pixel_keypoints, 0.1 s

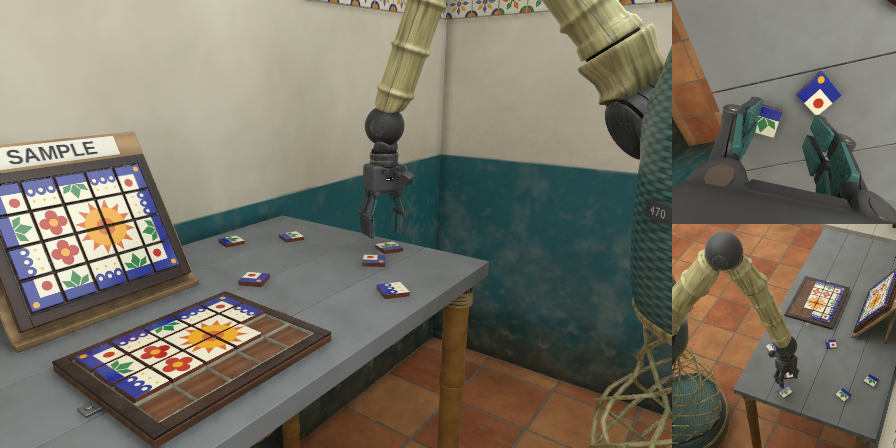R 108 8 1195, 1 96 26, -93 11 -36, 64. Base. Camera 410, -1 -96 -28

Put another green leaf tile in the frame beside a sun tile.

R551433523566505523534511525 B500500500
